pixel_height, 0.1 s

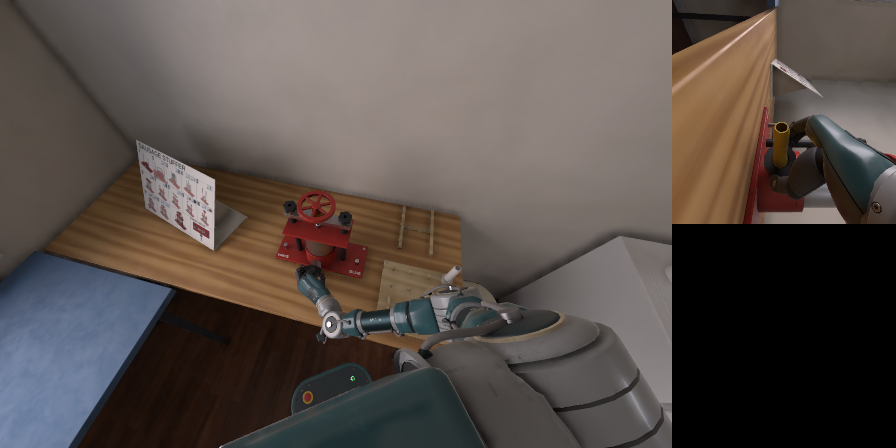R -82 795 330, 6 52 85, -92 -30 25, 44, tips 13 15 124, 23 74 125, 6 75 126, -10 43 56, -22 42 51. Base. Camera 838, 0 83 56, 100 0 0

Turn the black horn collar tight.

R312273040508499528485t507530493i499485496m500484495r500500500l501499500 B500500500
